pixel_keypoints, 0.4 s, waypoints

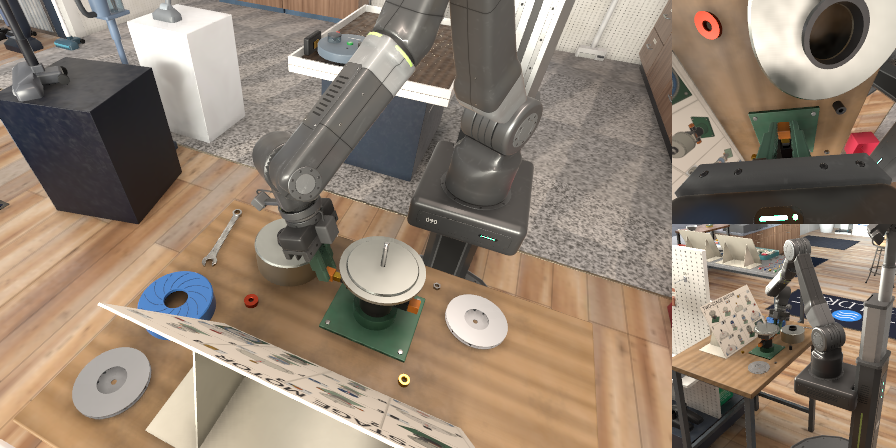R -18 82 693, 27 78 56, 41 -62 67, 17. Base. Camera 614, 4 -72 -69

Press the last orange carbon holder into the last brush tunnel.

R477491494495577501499565485
